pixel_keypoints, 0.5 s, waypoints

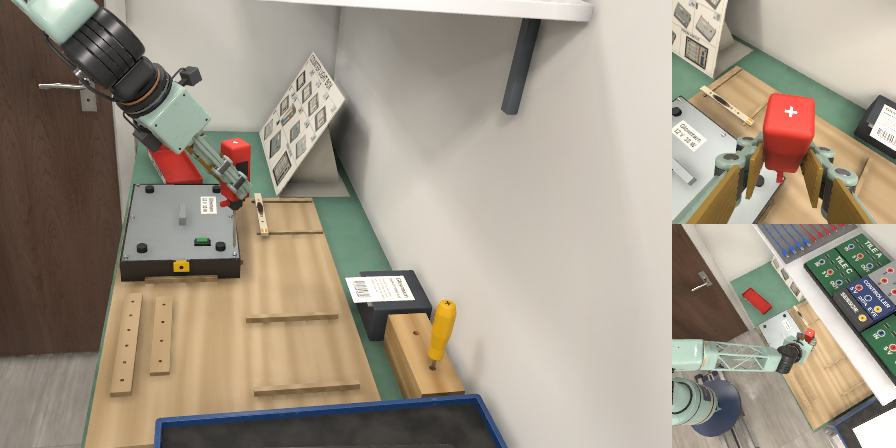R -192 -81 1142, 41 49 77, 66 43 -62, 41. Base. Camera 739, 10 -86 -49

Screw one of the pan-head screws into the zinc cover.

R359389509389437506405453511 B500500500
